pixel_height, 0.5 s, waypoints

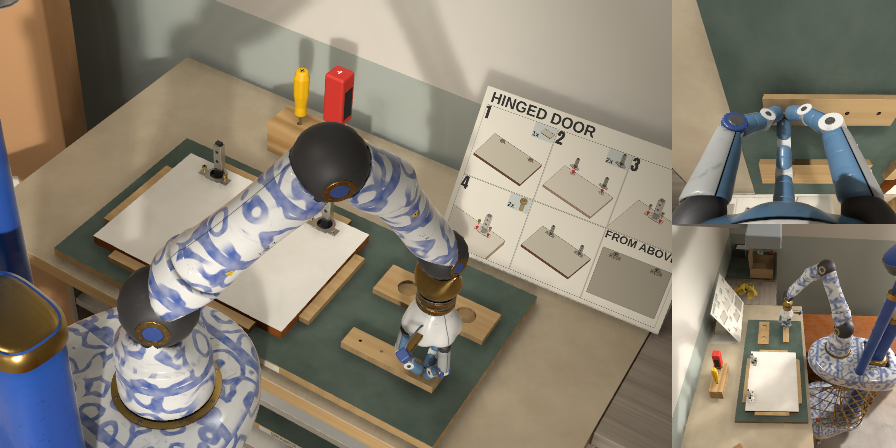R 199 1362 1144, 0 100 0, -47 0 88, 4, tips 0 -10 146, 9 5 146, -9 5 146. Base. Camera 1411, 3 68 73, 100 -4 0

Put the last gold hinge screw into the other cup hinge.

R424356070500500500496t500505498i493496496m507496496
